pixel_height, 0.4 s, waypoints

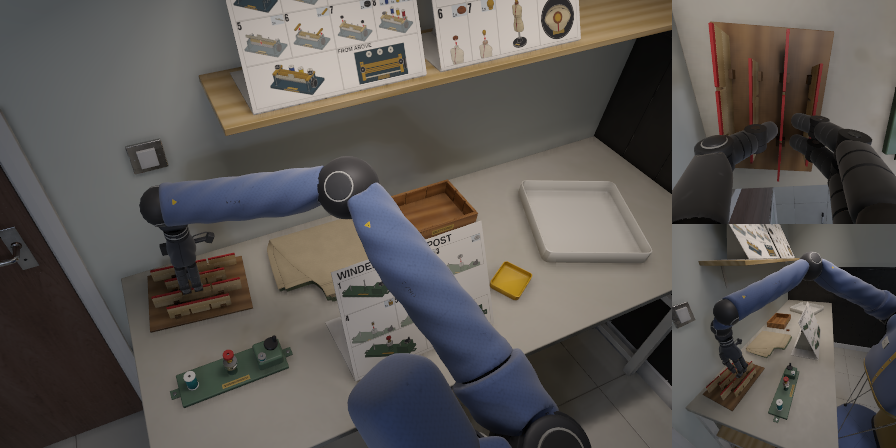R -389 1091 859, 0 100 -1, 29 -1 -96, 16, tips 0 -20 177, 15 18 178, -15 18 178. Base. Camera 1184, 0 71 70, 100 0 0

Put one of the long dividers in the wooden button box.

R195286056500500500501t500499499i500500500m500500500 B500500500
